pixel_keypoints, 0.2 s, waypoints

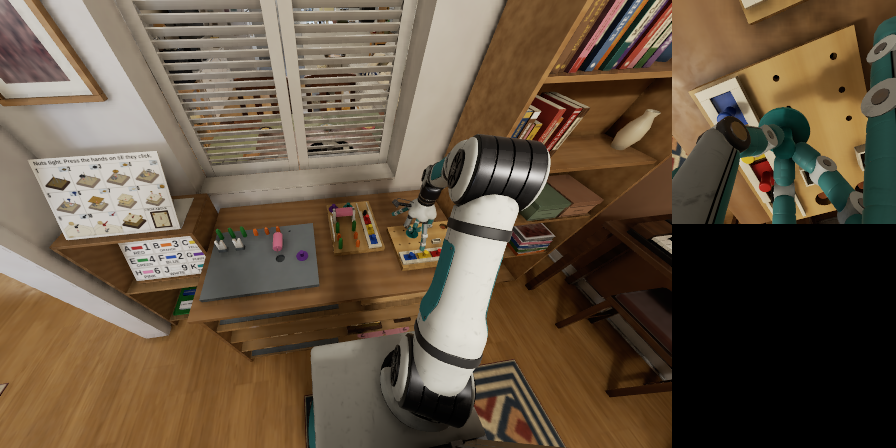R 314 18 900, -1 66 75, 92 -29 27, 12, tips 0 -14 146, 99 -32 141, 9 12 146, -8 11 146, -90 -29 145. Base. Head -8 48. Camera 814, 0 -67 -74

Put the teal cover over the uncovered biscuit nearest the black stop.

R599474517587506517591505513t500520487i501499499m489484489r510485490l500500500 B500500500
